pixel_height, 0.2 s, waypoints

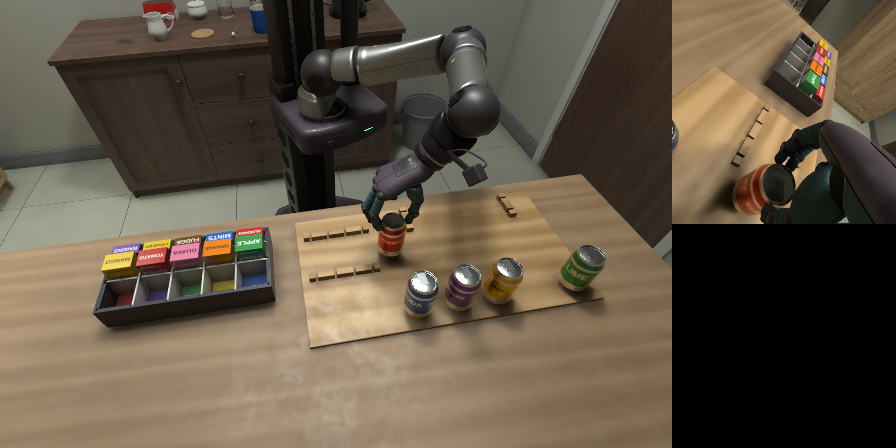R 95 515 474, 1 100 0, -99 1 -14, 44, tips 15 16 124, 24 75 126, 7 75 125, -10 40 62, -21 40 56. Base. Camera 623, -2 74 67, 100 3 0

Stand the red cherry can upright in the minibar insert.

R388201160500499500485t502524495i499488498m500488497r500500497l500500499
